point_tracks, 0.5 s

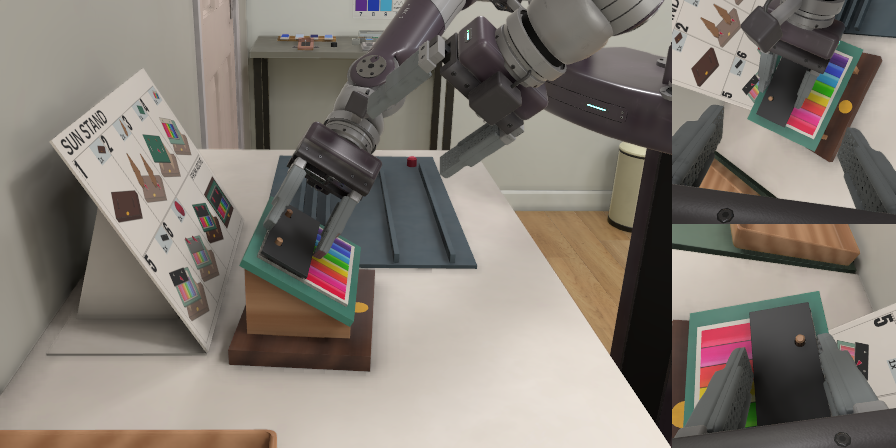R -42 9 816, -42 81 -41, -85 -51 -14, 54. L 80 -91 725, -67 47 58, 73 52 43, 94. Base. Camera 443, 1 -92 -38
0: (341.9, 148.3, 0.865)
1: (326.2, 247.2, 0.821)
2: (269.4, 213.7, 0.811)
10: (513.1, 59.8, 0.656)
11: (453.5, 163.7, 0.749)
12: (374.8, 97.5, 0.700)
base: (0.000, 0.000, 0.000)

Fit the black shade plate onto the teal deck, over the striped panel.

0: (340.8, 149.9, 0.865)
1: (330.0, 251.9, 0.823)
2: (263.2, 212.7, 0.810)
10: (513.4, 59.6, 0.656)
11: (453.7, 163.6, 0.749)
12: (375.1, 97.4, 0.700)
